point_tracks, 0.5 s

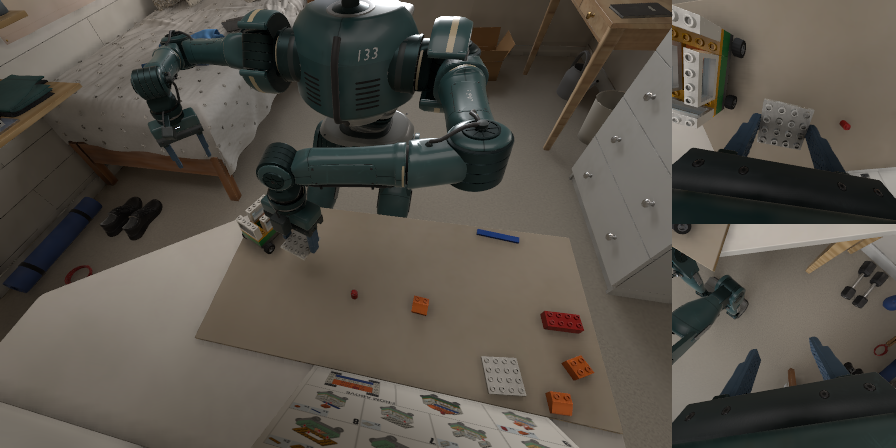R -390 -183 837, 7 61 79, -84 46 -28, 69. L -78 34 664, 7 61 79, 84 38 -38, 63. Base. Camera 653, -7 -61 -79
0: (170.5, 117.5, 0.742)
1: (208.0, 149.8, 0.849)
2: (176.3, 162.8, 0.825)
10: (288.5, 201.9, 0.569)
11: (314.9, 246.6, 0.648)
12: (284.3, 231.2, 0.679)
base: (0.000, 0.000, 0.000)

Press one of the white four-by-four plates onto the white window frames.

0: (170.4, 117.5, 0.742)
1: (207.9, 149.8, 0.849)
2: (176.2, 162.8, 0.825)
10: (261.4, 158.1, 0.607)
11: (287.1, 205.2, 0.687)
12: (264.0, 192.5, 0.717)
